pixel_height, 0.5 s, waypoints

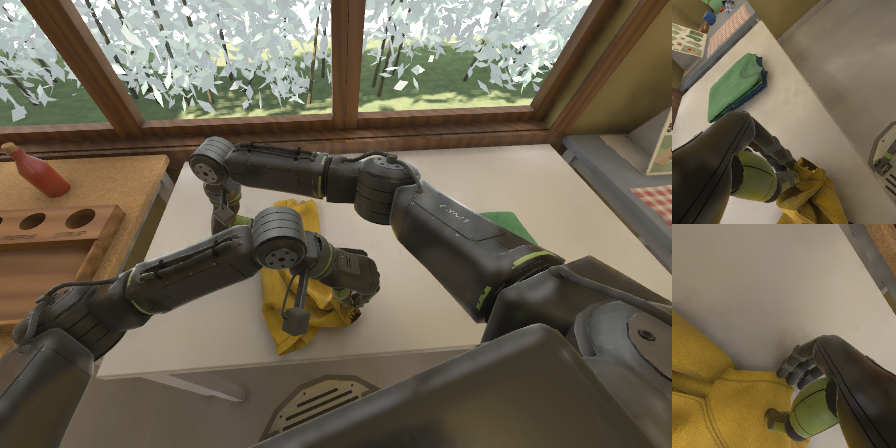R -193 520 355, 48 86 16, -81 51 -29, 36, tips 15 21 125, 22 72 125, 4 72 125, -13 73 122, -28 75 109. L 33 479 192, 0 100 0, -100 0 -9, 0, tips 15 -37 125, 21 -52 126, 5 -52 126, -12 -48 122, -28 -49 109. Base. Head -20 52. Camera 546, 0 79 61, 100 0 0

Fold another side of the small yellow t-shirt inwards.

R248241026500500500503t500500500i499504501m500503501r500501500l500500500 L353300067500500500500t505463480i498521490m500510495r500500500l500500500 B500500500
